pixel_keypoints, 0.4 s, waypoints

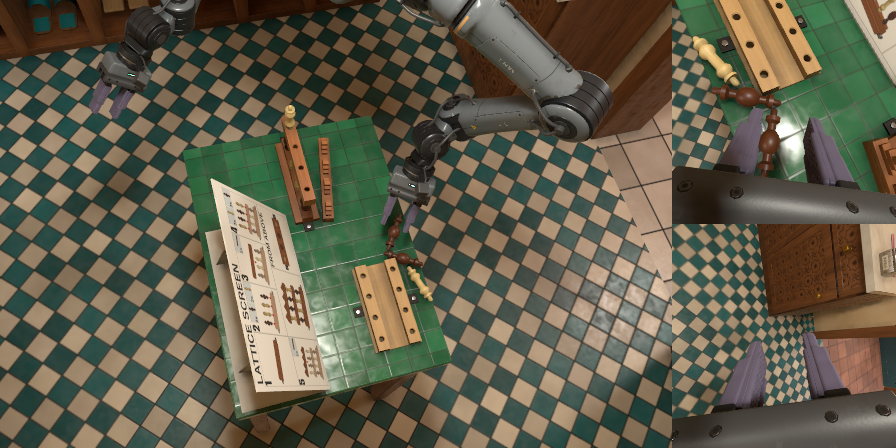R -507 -253 1343, -57 73 37, -61 -8 -79, 38. L 136 -5 1391, -30 83 47, -94 -35 1, 42. Base. Camera 2156, 8 -38 -92

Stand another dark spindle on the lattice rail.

R294260500 L573445548545504546569516545 B500500500
